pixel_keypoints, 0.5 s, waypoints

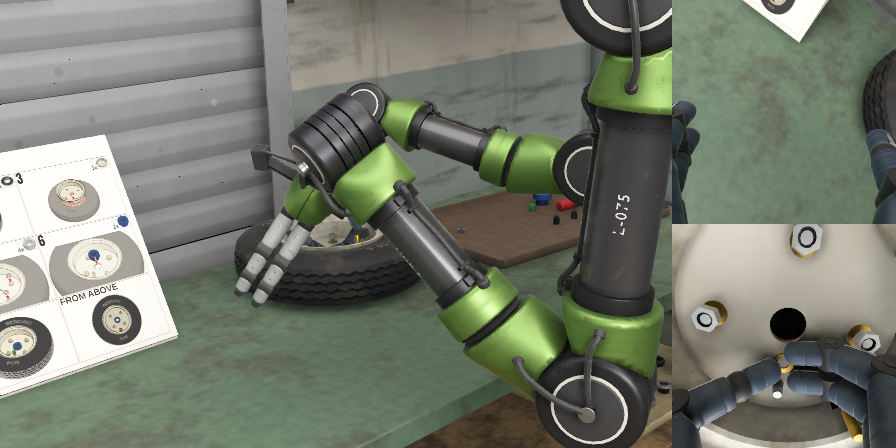R -9 53 1434, 4 96 29, 98 -9 16, 2, tips 0 -11 128, 12 8 131, -12 9 130. L -68 40 1107, -42 69 59, 36 -47 81, 126, tips 0 75 146, 12 -74 146, -12 -74 146. Base. Camera 505, -4 -96 -29

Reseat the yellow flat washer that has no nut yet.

R491431499488544499499543499t500500500i500499500m500499499 L483441500t500499500i500500500m500500500 B500500500
